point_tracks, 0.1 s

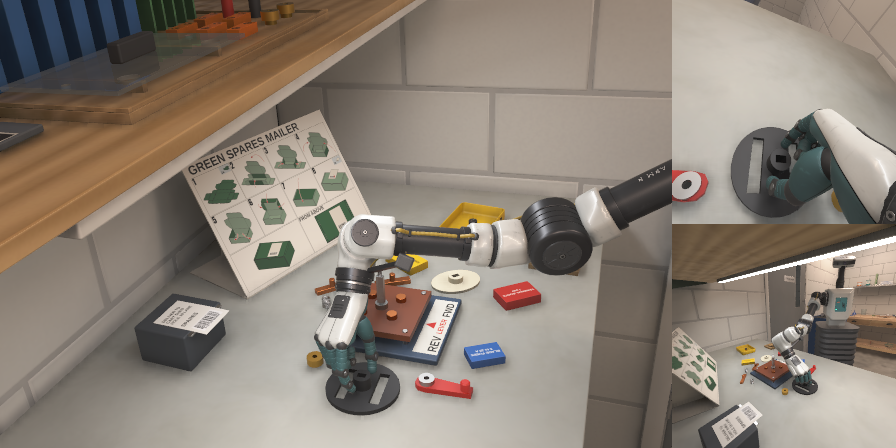R 41 250 1131, 28 92 28, -62 40 -67, 26, tips 15 18 124, 16 75 125, 6 44 74, -10 40 66, -22 39 59. Base. Camera 1620, -8 -89 -45
0: (339.3, 310.6, 1.098)
1: (368.0, 367.2, 1.147)
2: (351.2, 382.7, 1.116)
3: (0.015, 0.018, 0.124)
4: (0.016, 0.075, 0.125)
5: (0.006, 0.044, 0.074)
6: (-0.010, 0.040, 0.066)
7: (-0.022, 0.039, 0.059)
base: (0.000, 0.000, 0.000)

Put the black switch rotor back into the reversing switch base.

0: (339.9, 310.6, 1.098)
1: (368.7, 367.2, 1.147)
2: (351.7, 382.8, 1.116)
4: (0.016, 0.076, 0.125)
5: (0.006, 0.044, 0.075)
7: (-0.021, 0.039, 0.059)
